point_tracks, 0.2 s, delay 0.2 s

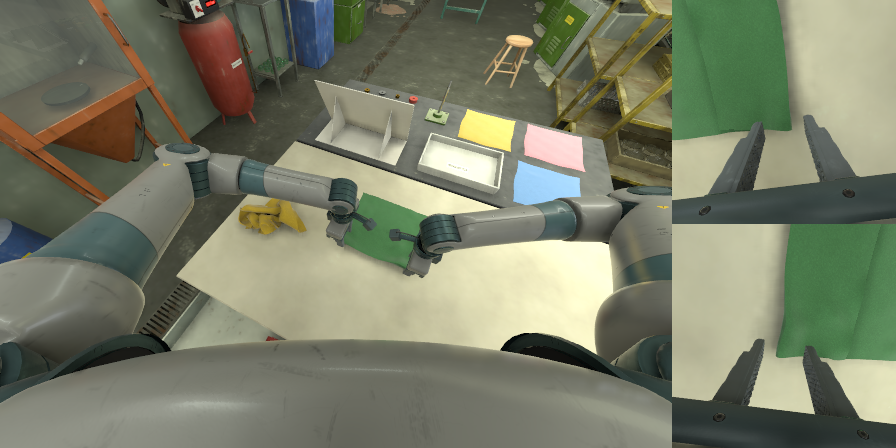R 237 129 716, 6 42 91, 43 -83 35, 49. L 29 42 769, 6 42 91, -43 83 -35, 49. Base. Head 0 58. Camera 1557, 0 -53 -85
0: (419.9, 251.9, 0.607)
1: (405.8, 273.1, 0.704)
2: (412.6, 253.8, 0.728)
10: (342.3, 220.3, 0.660)
11: (339.0, 244.0, 0.757)
12: (347.5, 226.8, 0.782)
base: (0.000, 0.000, 0.000)
head: (-0.002, 1.011)

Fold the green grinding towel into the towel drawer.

0: (416.3, 258.4, 0.643)
1: (403.3, 277.6, 0.740)
2: (409.9, 259.0, 0.764)
10: (341.9, 228.0, 0.697)
11: (338.8, 249.6, 0.793)
12: (346.8, 233.0, 0.818)
